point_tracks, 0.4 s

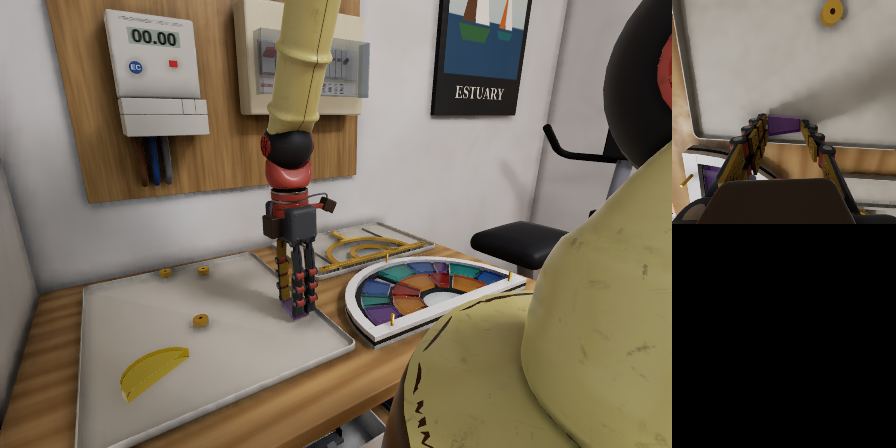R -79 135 659, 0 96 30, -64 -23 74, 53. Base. Camera 361, 0 -96 -30
0: (290.2, 234.8, 0.623)
1: (303.8, 303.1, 0.632)
2: (282.4, 288.4, 0.685)
base: (0.000, 0.000, 0.000)

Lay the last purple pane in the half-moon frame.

0: (293.3, 220.9, 0.619)
1: (304.4, 289.8, 0.629)
2: (286.7, 276.0, 0.681)
